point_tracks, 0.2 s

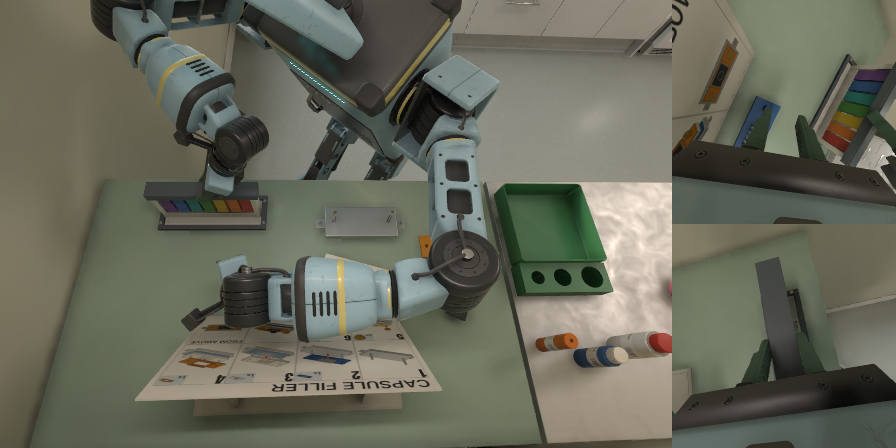R -289 -77 760, -60 34 72, -3 -91 41, 35. L -207 118 697, -38 4 92, -24 -97 -6, 34. Base. Camera 799, 6 -41 -91
0: (223.2, 162.1, 0.674)
1: (201.4, 198.9, 0.749)
2: (204.5, 176.9, 0.772)
10: (239.5, 289.6, 0.586)
11: (228.2, 268.6, 0.695)
12: (235.2, 294.4, 0.698)
base: (0.000, 0.000, 0.000)

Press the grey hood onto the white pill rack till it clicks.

0: (222.6, 162.4, 0.673)
1: (201.0, 197.5, 0.750)
2: (203.7, 178.7, 0.769)
10: (239.4, 289.6, 0.586)
11: (228.1, 268.6, 0.695)
12: (235.2, 294.4, 0.698)
